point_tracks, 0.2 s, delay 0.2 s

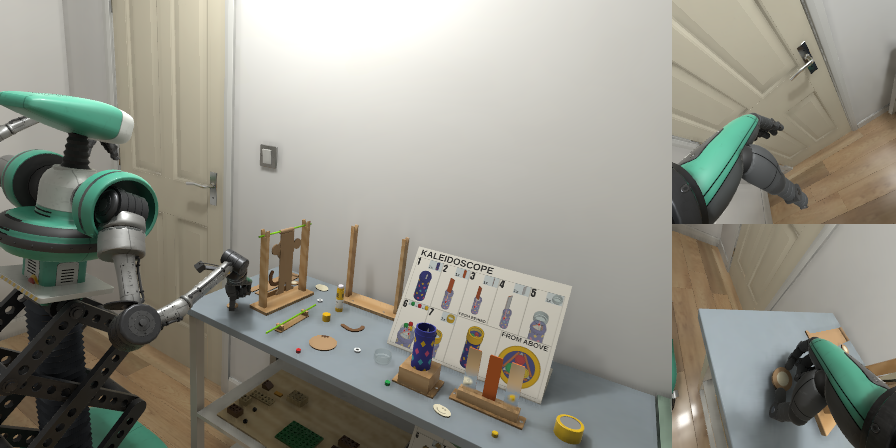R -327 264 1422, -7 96 27, -11 -28 95, 19, tips 17 23 107, 17 68 108, 6 44 66, -10 41 59, -22 40 53. L -910 -255 1726, -8 96 27, -57 18 -80, 96, tips 15 12 123, 21 -106 124, 4 -106 125, -13 -107 122, -28 -104 102. Base. Camera 677, 8 -96 -27
0: (232.6, 270.8, 1.389)
1: (231.7, 308.5, 1.404)
2: (233.1, 303.0, 1.440)
3: (0.017, 0.023, 0.107)
4: (0.017, 0.068, 0.108)
5: (0.006, 0.044, 0.066)
6: (-0.010, 0.041, 0.059)
7: (-0.022, 0.040, 0.053)
10: (98.0, 125.6, 1.694)
11: (84.9, 158.1, 1.680)
12: (114.5, 156.2, 1.773)
13: (0.015, 0.012, 0.123)
14: (0.021, -0.106, 0.124)
15: (0.004, -0.106, 0.125)
16: (-0.013, -0.107, 0.122)
17: (-0.028, -0.104, 0.102)
base: (0.000, 0.000, 0.000)

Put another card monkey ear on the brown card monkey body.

0: (238.3, 260.0, 1.463)
1: (235.7, 295.5, 1.481)
2: (241.1, 291.4, 1.512)
3: (0.017, 0.024, 0.106)
4: (0.018, 0.065, 0.107)
5: (0.006, 0.044, 0.065)
10: (98.0, 125.7, 1.694)
11: (84.9, 158.2, 1.680)
12: (114.5, 156.3, 1.773)
